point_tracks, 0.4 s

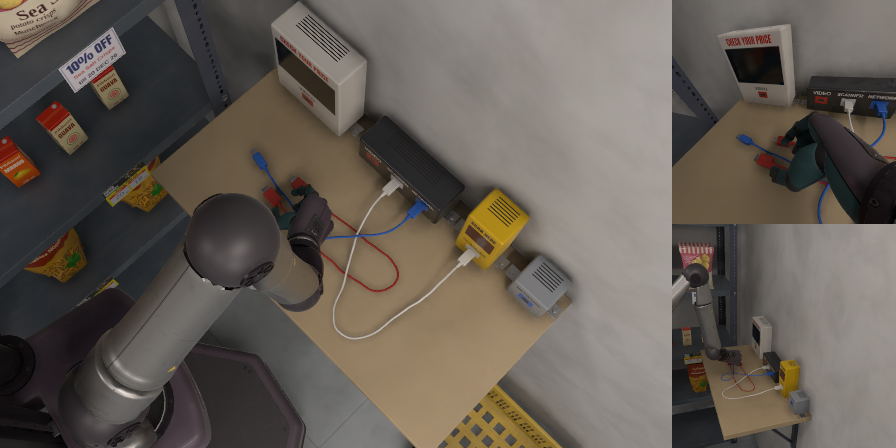R -88 -37 1304, -49 -22 85, 69 -68 22, 22, tips 15 21 124, 15 72 125, 6 43 74, -10 40 66, -21 39 60. Camera 1275, 0 -32 -95
0: (316.8, 216.1, 1.202)
1: (277.3, 210.0, 1.299)
2: (293.9, 194.2, 1.308)
3: (0.015, 0.021, 0.124)
4: (0.015, 0.072, 0.125)
5: (0.006, 0.043, 0.074)
6: (-0.010, 0.040, 0.066)
7: (-0.021, 0.039, 0.060)

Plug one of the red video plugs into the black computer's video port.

0: (307.5, 214.4, 1.220)
1: (271.7, 205.6, 1.319)
2: (286.5, 192.9, 1.326)
3: (0.015, 0.025, 0.124)
4: (0.015, 0.068, 0.125)
6: (-0.010, 0.040, 0.067)
7: (-0.022, 0.039, 0.060)
